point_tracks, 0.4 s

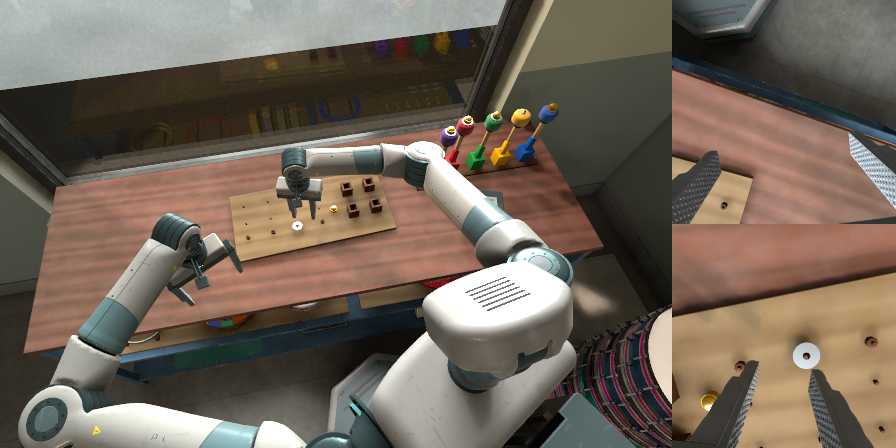R -104 -32 1266, 2 49 87, -99 -8 7, 50. L -304 149 981, 1 49 87, -78 55 -30, 128. Base. Camera 1176, -1 -49 -87
0: (299.3, 192.1, 1.161)
1: (313.7, 213.9, 1.263)
2: (292.2, 212.1, 1.268)
10: (198.4, 263.1, 0.876)
11: (187.0, 300.5, 0.958)
12: (238.8, 265.4, 1.003)
base: (0.000, 0.000, 0.000)

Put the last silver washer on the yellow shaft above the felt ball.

0: (290.7, 198.2, 1.171)
1: (305.4, 219.2, 1.273)
2: (284.0, 217.4, 1.278)
10: (198.3, 263.2, 0.876)
11: (187.0, 300.5, 0.959)
12: (238.7, 265.4, 1.003)
